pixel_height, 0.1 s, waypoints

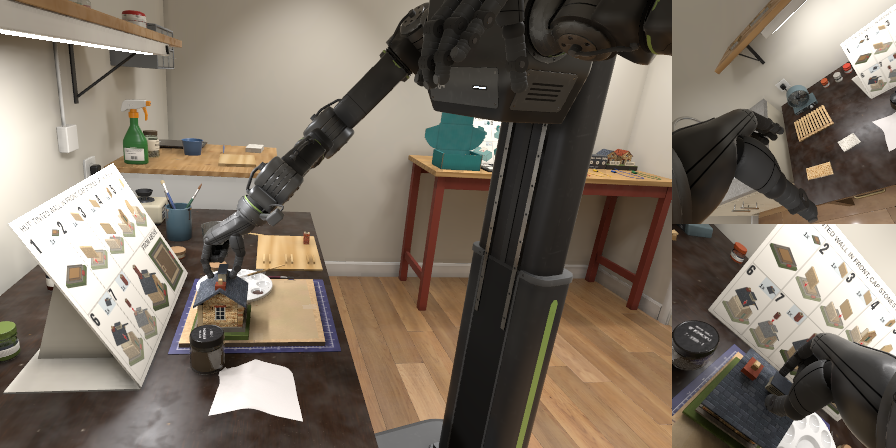R -186 359 771, -1 100 -2, -99 -2 -17, 16, tips 13 20 104, 13 60 106, 5 37 61, -9 35 54, -18 33 50. L 119 -9 408, 0 100 0, 92 0 39, 81, tips 13 10 103, 18 -89 104, 3 -90 105, -11 -90 102, -24 -88 86. Base. Camera 478, 2 31 95, 100 -7 0

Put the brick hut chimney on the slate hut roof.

R221272118500500500499t500500500i500500499m500500500r500499501l501500500 L474077486500500500500 B500500500
